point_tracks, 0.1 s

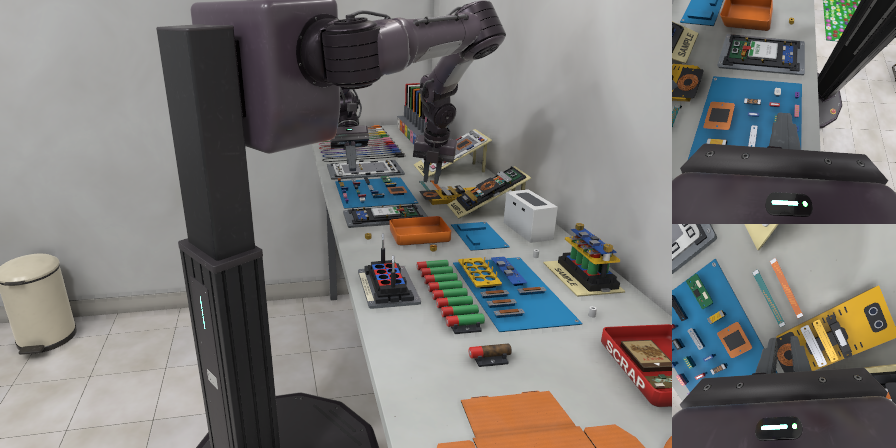R 271 -131 1534, 1 78 63, 96 18 -23, 19. L 48 -167 1565, 10 93 -34, -99 7 -8, 0. Base. Camera 1391, -3 -92 -39
0: (435.0, 140.0, 1.459)
1: (423.6, 175.9, 1.538)
2: (437.2, 178.0, 1.530)
10: (347.2, 129.1, 1.606)
11: (348.1, 165.5, 1.564)
12: (354.9, 165.1, 1.566)
base: (0.000, 0.000, 0.000)

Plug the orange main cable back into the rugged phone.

0: (441.5, 141.4, 1.481)
1: (429.1, 176.1, 1.563)
2: (442.6, 176.4, 1.562)
10: (347.3, 129.3, 1.606)
11: (348.1, 165.7, 1.564)
12: (354.9, 165.3, 1.566)
